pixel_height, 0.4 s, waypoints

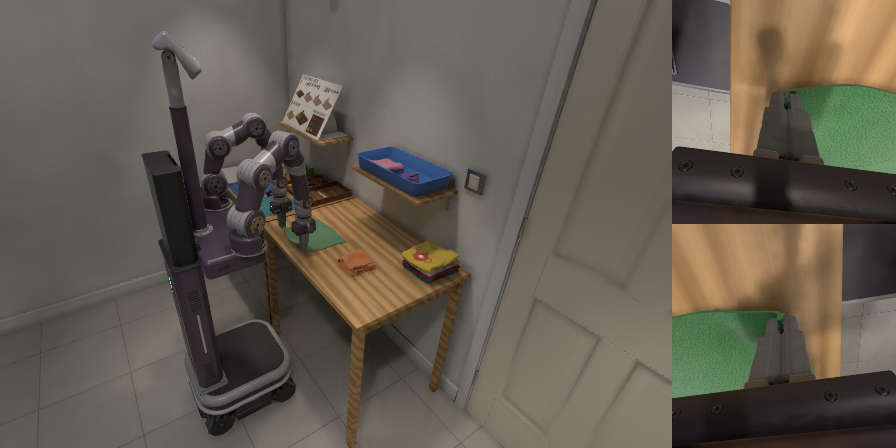R -121 905 1370, -1 100 4, -84 1 -55, 4. L -238 904 1543, 2 100 -3, 84 0 54, 4. Base. Camera 951, 1 50 86, 100 -2 0

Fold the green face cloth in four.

R311233088499500501496 L288214088499500501496 B500500500
